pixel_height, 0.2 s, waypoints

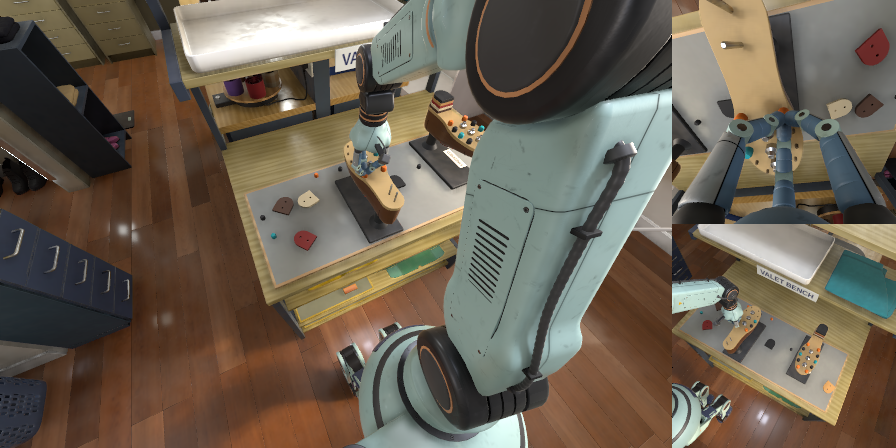R 78 465 473, 0 100 2, -96 0 27, 0, tips 0 -7 147, 7 4 147, -6 4 147. Base. Camera 662, 0 84 54, 100 0 0

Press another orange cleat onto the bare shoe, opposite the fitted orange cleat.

R363168196499500500501t500505497i493496496m508495496 B500500500
